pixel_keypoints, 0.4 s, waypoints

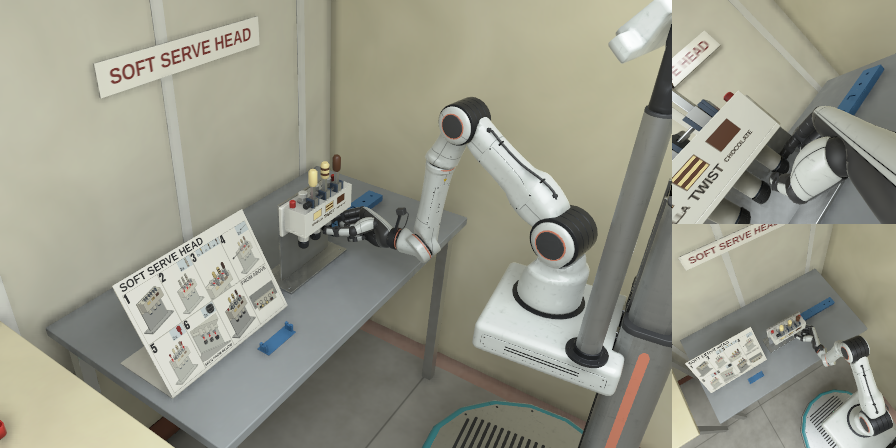R -21 6 1865, -99 13 -3, -9 -53 85, 13, tips 22 43 177, 22 89 178, 10 64 89, -14 60 80, -31 60 72. Base. Camera 1128, 1 -85 -53

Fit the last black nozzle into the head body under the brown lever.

R531495501492508499492497503t501497501i500502500m500500500r500500500l501499500 B500500500
